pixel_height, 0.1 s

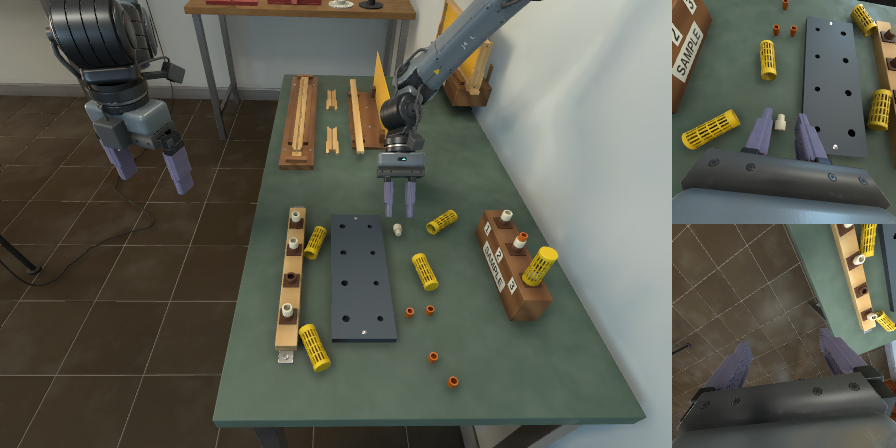R -273 355 448, 0 100 0, 95 0 -31, 94. L 148 522 555, 1 73 -68, -100 4 3, 33. Base. Camera 576, 2 71 70, 100 -3 0

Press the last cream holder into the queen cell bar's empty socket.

R154175221 L397212051496495504500 B500500500
